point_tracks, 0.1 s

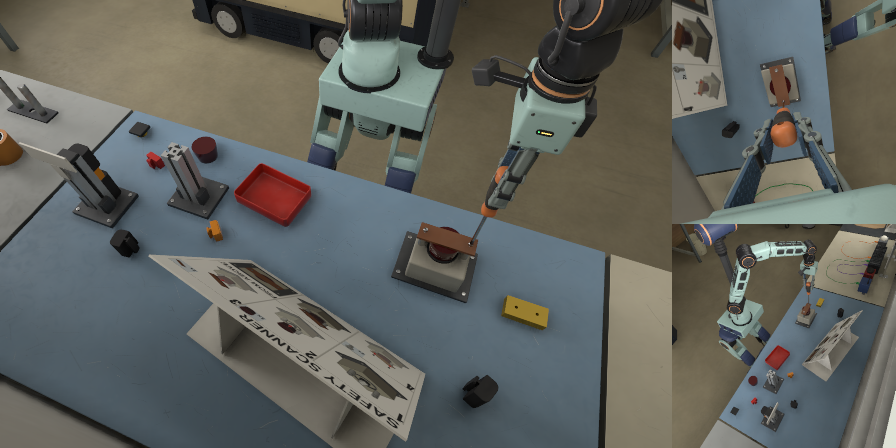R 250 -57 600, 1 54 84, 31 -80 51, 31. Base. Camera 1573, 0 -53 -84
0: (534.6, 124.9, 0.499)
1: (499.9, 197.8, 0.587)
2: (503.3, 172.3, 0.613)
base: (0.000, 0.000, 0.000)

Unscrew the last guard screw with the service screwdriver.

0: (532.8, 127.7, 0.501)
1: (502.2, 191.7, 0.597)
2: (497.4, 181.3, 0.607)
